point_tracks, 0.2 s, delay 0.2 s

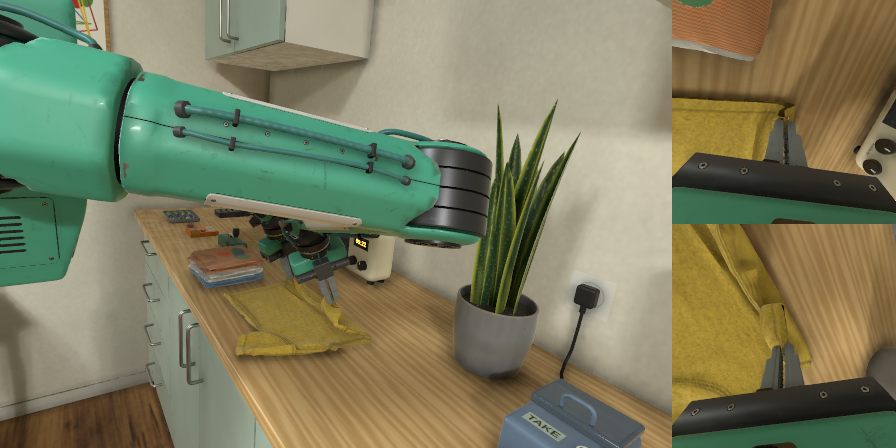R -10 152 847, 25 84 48, 93 -35 12, 4. L -118 132 1054, 19 88 44, 77 -42 49, 3. Camera 436, 8 -97 -25
0: (314.6, 249.1, 0.789)
1: (325.0, 296.9, 0.845)
2: (335.6, 292.7, 0.848)
10: (278.8, 233.6, 1.001)
11: (293.9, 270.8, 1.060)
12: (286.7, 275.0, 1.049)

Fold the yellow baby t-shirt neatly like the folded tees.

0: (335.6, 229.8, 0.812)
1: (340.0, 280.5, 0.860)
2: (351.0, 276.2, 0.867)
10: (282.4, 229.7, 1.006)
11: (296.8, 267.2, 1.064)
12: (290.6, 270.8, 1.054)
